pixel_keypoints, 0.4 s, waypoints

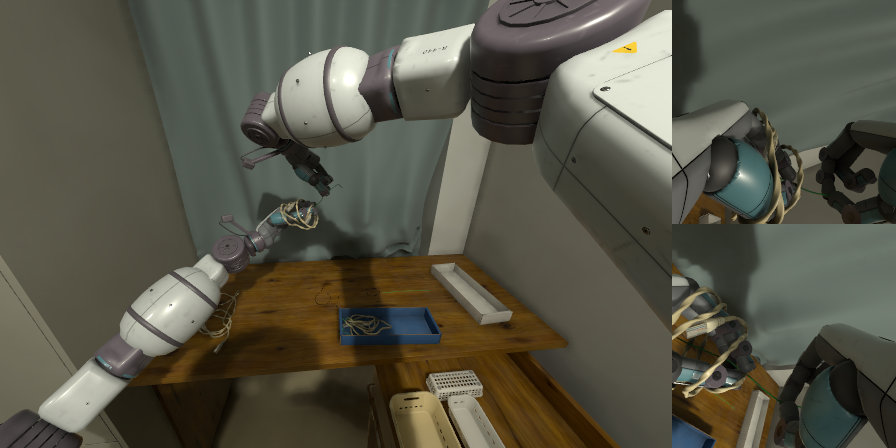R -19 -84 646, 61 76 22, 12 -37 92, 0, tips 23 51 133, 28 65 135, 9 55 87. L -77 -43 678, 95 -28 -12, 0 39 -92, 0, tips 24 -51 152, 31 -72 154, 6 -63 152. Base. Head 0 23. Camera 772, 0 -92 -39

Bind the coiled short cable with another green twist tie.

R472406506493462512494460512t504518489i504483489m500500493 L438494500474480500475477500t501478491i499519492m500503499 B500500500
